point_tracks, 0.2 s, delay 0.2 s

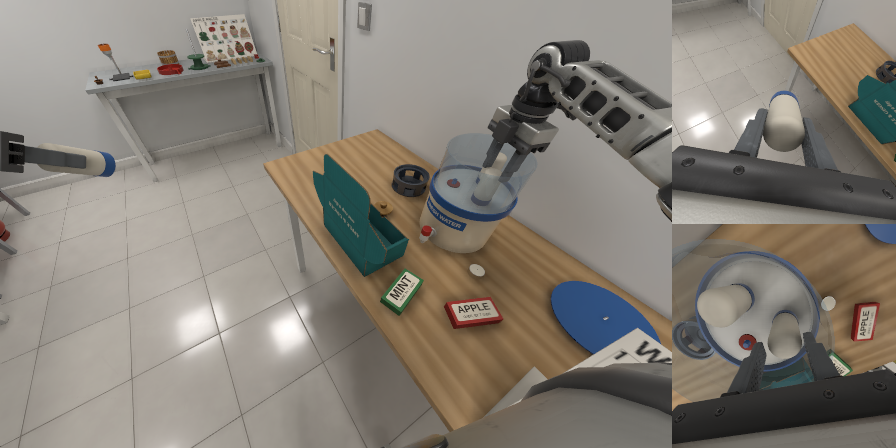R 365 -124 568, 0 67 74, 24 72 -65, 47. L -427 -101 390, 17 -9 98, 97 17 -15, 41. Base. Camera 577, 0 -69 -73
0: (525.8, 115.8, 0.479)
1: (486.7, 160.0, 0.589)
2: (506.1, 176.9, 0.546)
10: (-76.8, 139.2, 0.272)
11: (76.7, 160.3, 0.385)
12: (45.2, 155.4, 0.394)
base: (0.000, 0.000, 0.000)

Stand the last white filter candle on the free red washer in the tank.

0: (546.2, 92.7, 0.431)
1: (495.5, 137.3, 0.549)
2: (517.3, 157.5, 0.517)
10: (-77.3, 139.1, 0.271)
11: (73.8, 159.7, 0.385)
12: (47.5, 155.6, 0.393)
